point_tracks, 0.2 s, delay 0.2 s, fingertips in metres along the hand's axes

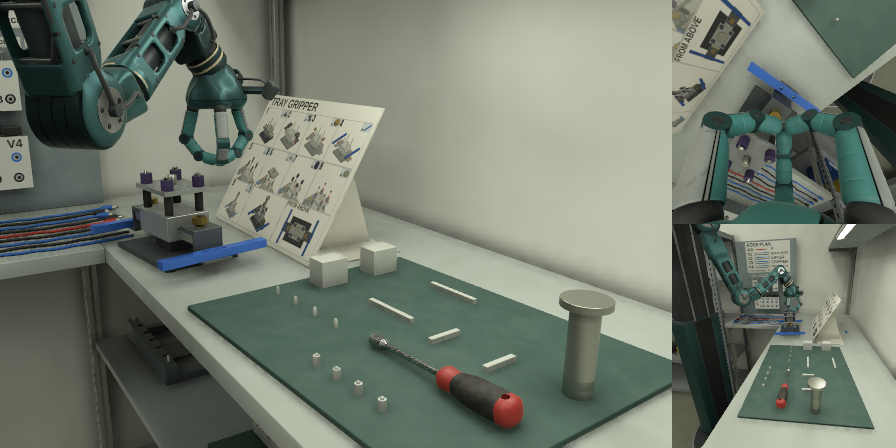R -188 -95 1062, 1 97 25, -67 19 -71, 5, tips 0 -12 136, 9 5 136, -9 5 136. Base. Camera 361, 0 -97 -26
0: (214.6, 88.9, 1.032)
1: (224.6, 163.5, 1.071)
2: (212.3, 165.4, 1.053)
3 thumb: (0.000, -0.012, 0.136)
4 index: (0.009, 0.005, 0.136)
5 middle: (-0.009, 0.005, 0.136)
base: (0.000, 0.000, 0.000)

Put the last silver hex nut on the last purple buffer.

0: (179.2, 86.6, 1.082)
1: (187.3, 158.0, 1.121)
2: (179.0, 159.6, 1.104)
3 thumb: (0.000, -0.010, 0.135)
4 index: (0.007, 0.003, 0.135)
5 middle: (-0.007, 0.003, 0.134)
